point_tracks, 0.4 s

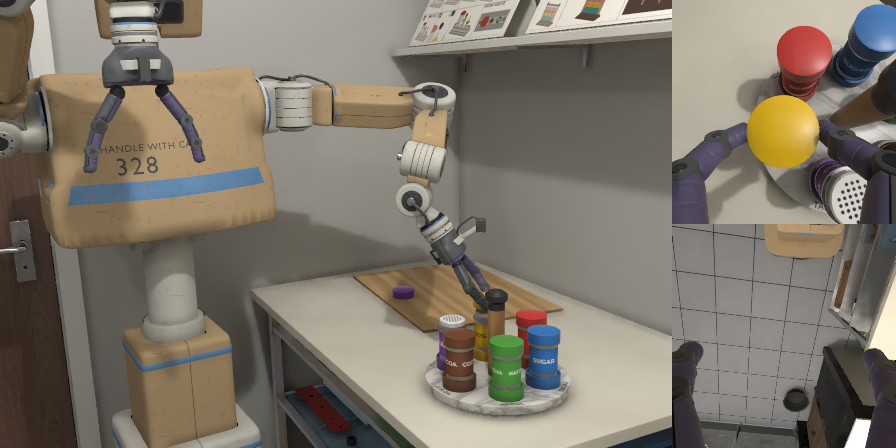R -260 -91 964, 4 98 21, 88 -13 46, 126, tips 0 -74 146, 0 74 147. L 286 142 1347, 58 82 2, -27 21 -94, 49, tips 0 32 145, 0 -33 146. Base. Camera 568, -4 -98 -21
0: (136.7, 66.8, 0.939)
1: (90.1, 161.4, 0.930)
2: (197.0, 151.8, 0.997)
3: (0.000, -0.074, 0.146)
4: (0.000, 0.074, 0.147)
10: (448.4, 246.1, 1.346)
11: (483.1, 302.8, 1.315)
12: (485.8, 291.7, 1.380)
13: (0.000, 0.032, 0.145)
14: (0.000, -0.033, 0.146)
base: (0.000, 0.000, 0.000)

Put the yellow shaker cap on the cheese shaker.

0: (136.5, 66.9, 0.939)
1: (90.0, 161.6, 0.930)
2: (196.9, 151.8, 0.997)
10: (448.1, 249.1, 1.347)
11: (483.0, 304.5, 1.324)
12: (485.1, 295.8, 1.374)
13: (0.000, 0.001, 0.134)
14: (0.000, 0.011, 0.127)
